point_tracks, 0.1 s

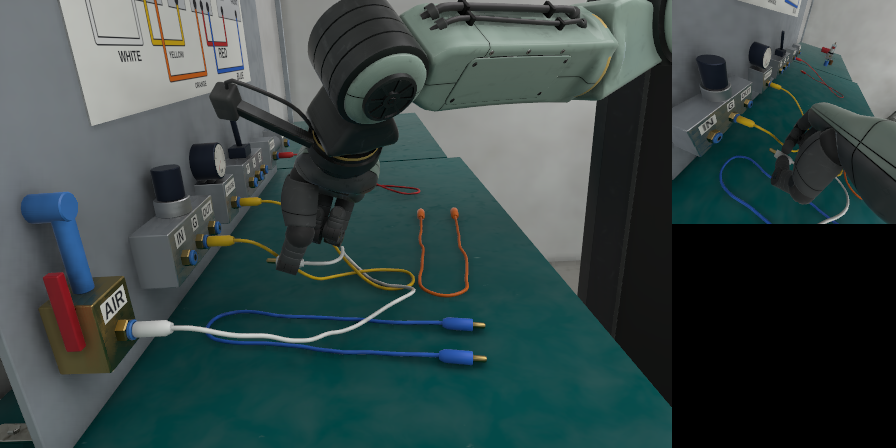R -50 46 533, -27 91 33, 7 -32 94, 0, tips 24 43 129, 25 68 130, 8 54 75, -14 52 67. Base. Camera 280, -8 -94 -34
0: (318.1, 162.8, 0.494)
1: (289.1, 268.0, 0.524)
2: (291.9, 260.7, 0.543)
3: (0.024, 0.043, 0.129)
4: (0.025, 0.068, 0.130)
5: (0.008, 0.054, 0.075)
6: (-0.014, 0.052, 0.067)
base: (0.000, 0.000, 0.000)

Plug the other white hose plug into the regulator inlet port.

0: (348.4, 178.8, 0.531)
1: (318.8, 277.2, 0.557)
2: (320.5, 270.6, 0.576)
3: (0.026, 0.052, 0.124)
4: (0.026, 0.061, 0.127)
